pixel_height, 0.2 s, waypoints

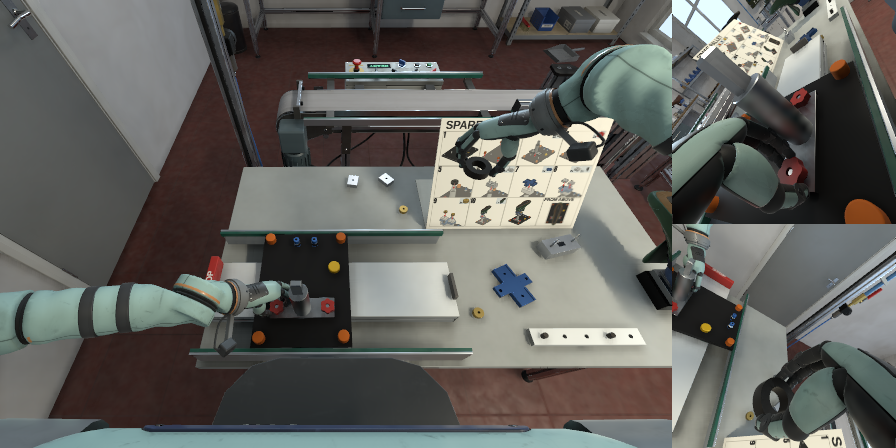R 251 376 383, 0 100 0, -87 0 50, 38, tips 13 13 104, 18 63 105, 3 64 105. L -129 629 216, 6 100 1, -80 5 -60, 27, tips 13 -20 104, 20 -59 105, 5 -59 105. Base. Head 0 54. Camera 717, 0 82 57, 100 0 0

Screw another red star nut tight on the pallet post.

R477165342500500500485t501517497i499490498m501494498 L276306089498485499503t499502500i500498500m500498500 B500500500
